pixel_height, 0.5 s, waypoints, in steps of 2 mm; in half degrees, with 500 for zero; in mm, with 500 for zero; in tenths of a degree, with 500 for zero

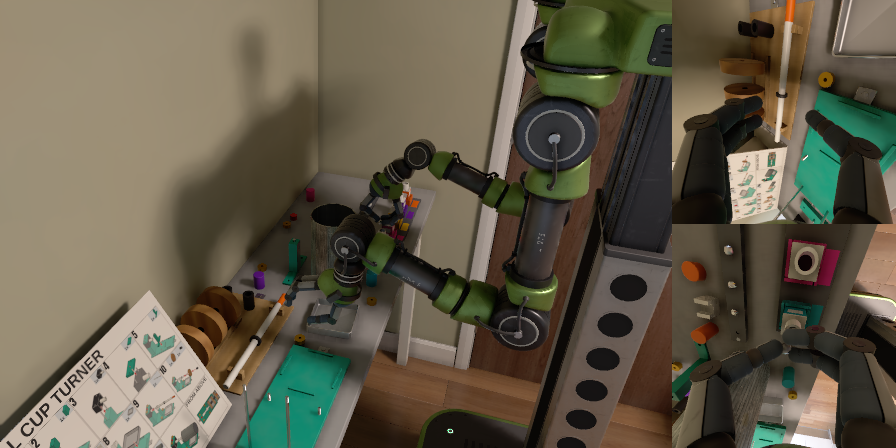R 136 848 1369, -10 100 1, 99 10 -10, 2, tips 0 -10 129, 12 7 130, -12 11 131. L -61 822 966, -68 71 21, 67 71 -21, 47, tips 0 33 145, 12 -31 147, -12 -31 147. Base. Camera 1751, 1 53 85, 100 -2 0

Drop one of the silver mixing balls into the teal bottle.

R381227442500502499498t500502499i500500501m500497498 L302308464500500500501t500500500i500499500m500499500 B500500500
